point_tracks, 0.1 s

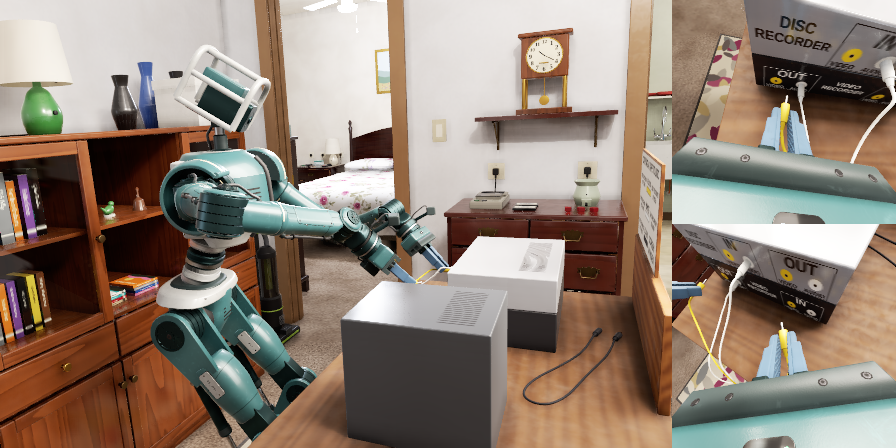R 167 130 1201, 72 62 30, 25 18 -95, 11. L 293 117 1432, 65 73 -21, -50 20 -84, 11. Base. Camera 494, -6 -98 -20
0: (370.5, 247.9, 1.164)
1: (404.6, 277.4, 1.215)
2: (409.6, 281.1, 1.186)
10: (411.5, 233.5, 1.458)
11: (439.3, 267.0, 1.419)
12: (443.0, 263.9, 1.445)
base: (0.000, 0.000, 0.000)

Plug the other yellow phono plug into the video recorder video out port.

0: (370.5, 247.9, 1.164)
1: (405.4, 278.1, 1.210)
2: (408.7, 280.5, 1.191)
10: (410.9, 244.7, 1.467)
11: (439.8, 277.2, 1.437)
12: (441.8, 275.1, 1.454)
